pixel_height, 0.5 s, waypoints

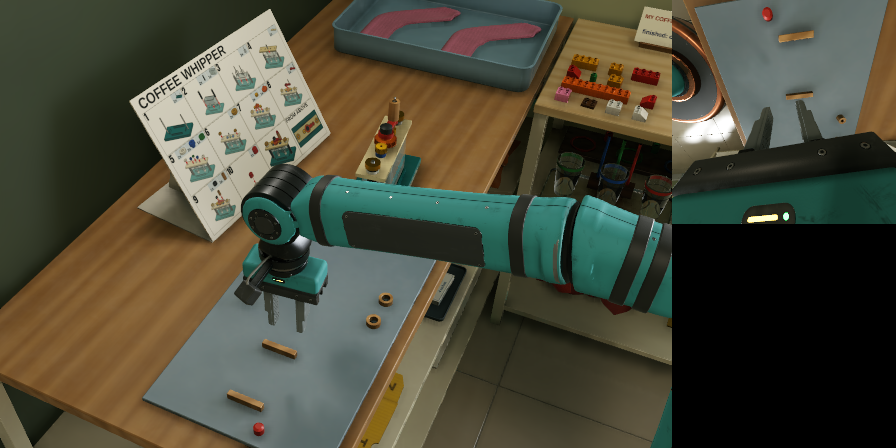R -67 853 743, 0 100 0, -95 0 32, 34. Camera 980, 0 67 75, 100 -1 0

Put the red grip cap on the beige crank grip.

R257393089500500500500
